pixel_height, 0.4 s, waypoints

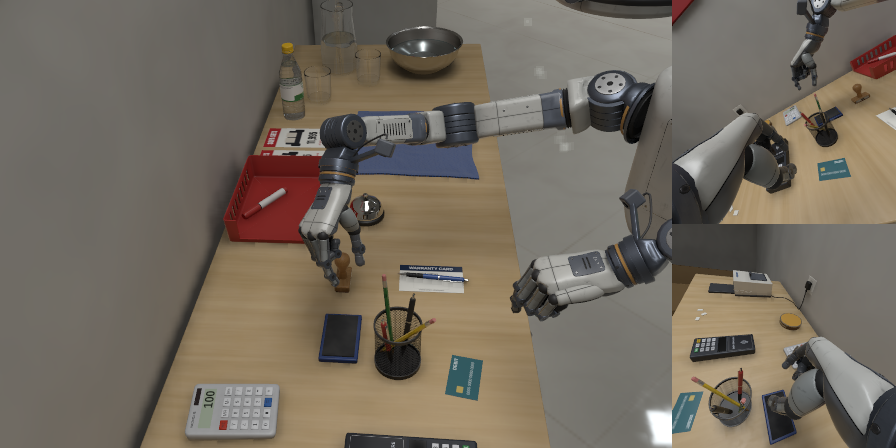R -20 694 749, 28 91 -30, -66 -4 -75, 30, tips 15 16 125, 15 78 126, 7 43 74, -10 40 66, -21 39 59. L 245 679 632, -33 94 10, 94 33 2, 11, tips 15 -28 124, 15 -65 126, 6 -44 74, -10 -40 66, -22 -39 60. Camera 888, -3 63 78, 100 5 0

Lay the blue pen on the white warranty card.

R356268163467530479541t500472498i501528498m500500499r500500500l500500500 L482303200473513526501t500500500i500500500m500500500r500500500l500500499
